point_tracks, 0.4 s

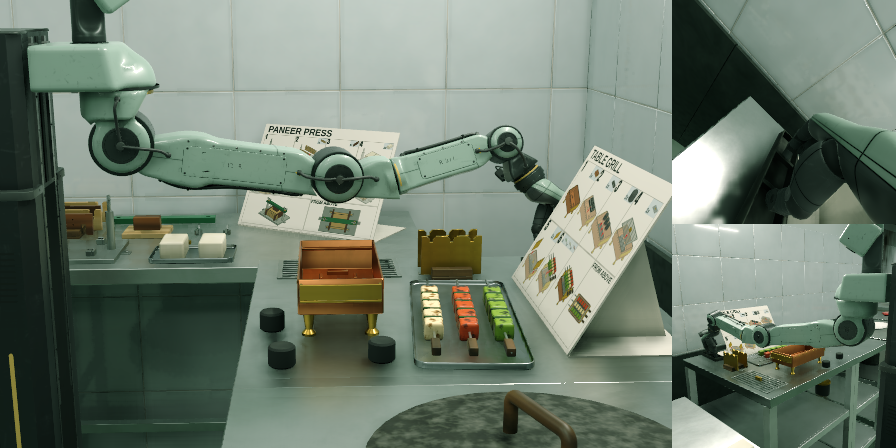R 460 69 1887, 2 100 2, 100 -2 -2, 33, tips 19 19 149, 20 91 150, 8 52 80, -13 49 71. Base. Camera 529, -1 -97 -23
0: (562.2, 197.5, 1.885)
1: (549.7, 257.2, 1.888)
2: (576.2, 256.7, 1.887)
3: (0.019, 0.019, 0.149)
4: (0.020, 0.091, 0.150)
5: (0.008, 0.052, 0.080)
6: (-0.013, 0.049, 0.071)
base: (0.000, 0.000, 0.000)

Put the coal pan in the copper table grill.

0: (562.8, 181.4, 1.878)
1: (554.1, 241.3, 1.880)
2: (573.6, 240.9, 1.879)
3: (0.022, 0.048, 0.143)
4: (0.024, 0.064, 0.144)
5: (0.008, 0.053, 0.076)
6: (-0.014, 0.051, 0.067)
